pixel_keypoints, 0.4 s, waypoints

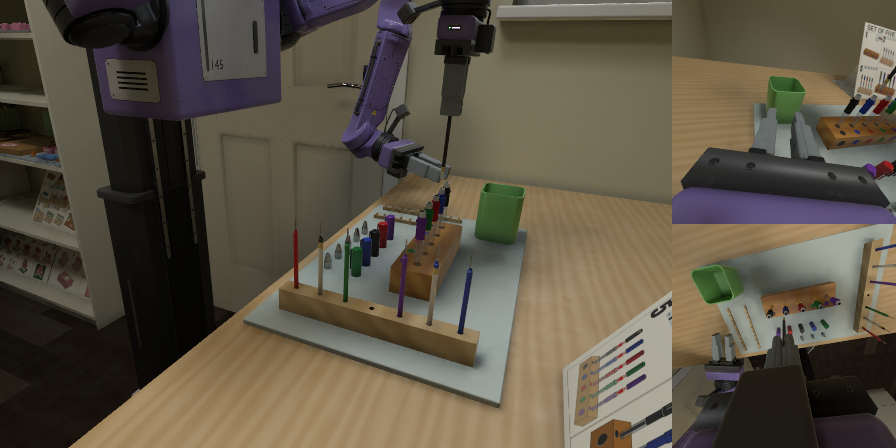R 176 -178 650, -3 93 37, -43 32 -84, 5. L 213 -105 874, 74 45 -50, -65 27 -71, 23. Base. Camera 333, 2 -93 -37

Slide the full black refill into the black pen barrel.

R629209547620331541617332548 L555391500 B500500500
